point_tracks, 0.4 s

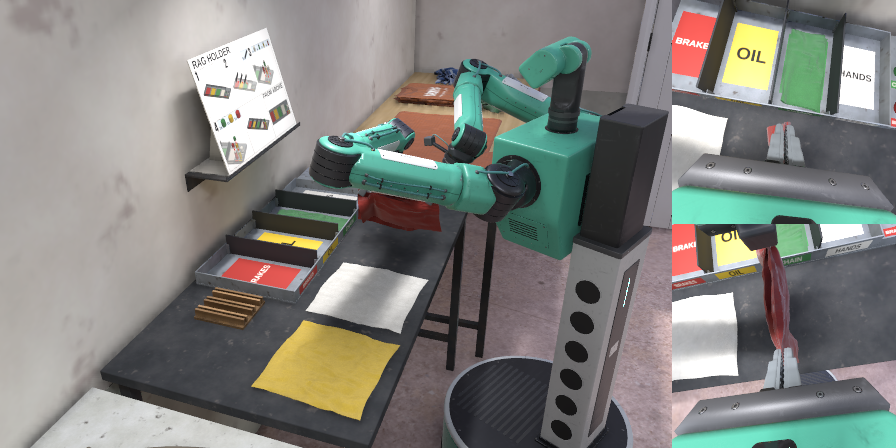R 266 -69 1709, -40 72 56, 36 -44 82, 3. L 80 -97 1777, -43 70 57, 35 -45 82, 3. Base. Camera 922, -3 -88 -47
0: (451.1, 165.3, 1.642)
1: (428.5, 200.1, 1.700)
2: (430.4, 196.8, 1.719)
10: (381.8, 158.5, 1.709)
11: (363.5, 188.2, 1.786)
12: (361.1, 191.3, 1.768)
base: (0.000, 0.000, 0.000)

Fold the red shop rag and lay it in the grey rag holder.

0: (451.1, 165.8, 1.638)
1: (428.4, 200.7, 1.696)
2: (430.4, 197.1, 1.716)
10: (381.7, 159.0, 1.705)
11: (363.4, 188.5, 1.784)
12: (360.8, 191.8, 1.764)
base: (-0.037, 0.077, -0.002)
